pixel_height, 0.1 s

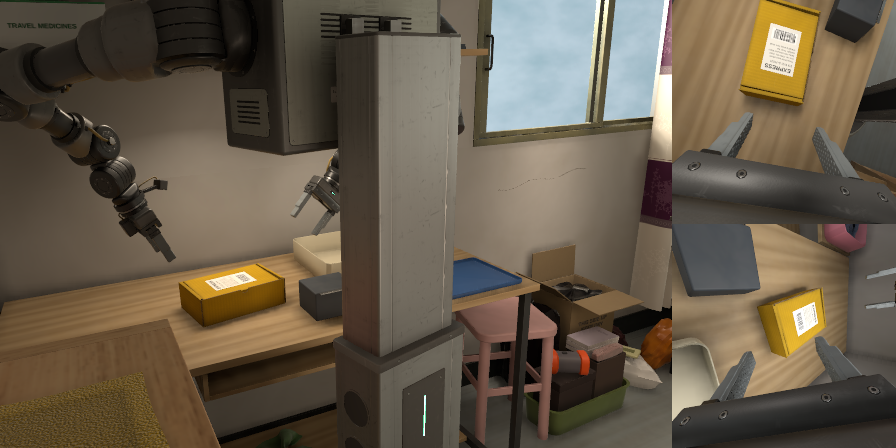R -93 394 1440, -58 71 -40, -58 -70 -41, 80. L -417 394 1214, 35 90 24, 57 0 -82, 80. Base. Camera 593, -1 27 96, 100 3 0

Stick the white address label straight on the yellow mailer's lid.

done
